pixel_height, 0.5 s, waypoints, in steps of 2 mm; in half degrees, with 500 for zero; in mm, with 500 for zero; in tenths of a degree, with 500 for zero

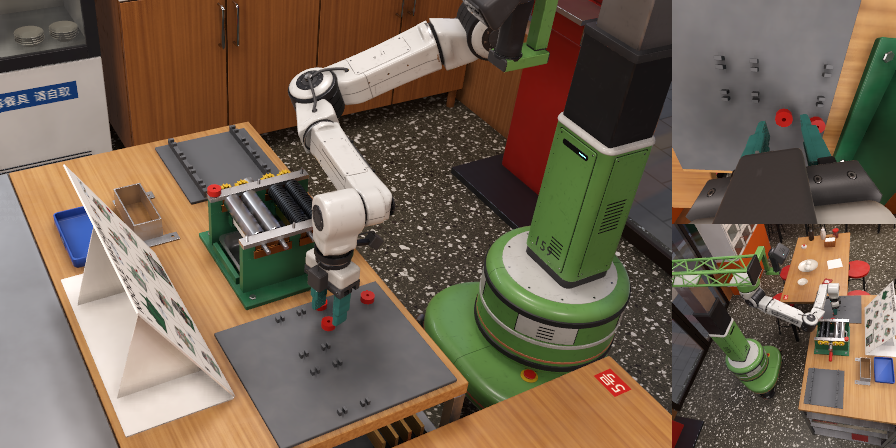R 56 1078 1129, 0 100 0, -69 0 73, 46. Base. Camera 1953, 4 61 79, 100 -6 0

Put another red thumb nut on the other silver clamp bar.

R327320422500500500496 B500500500
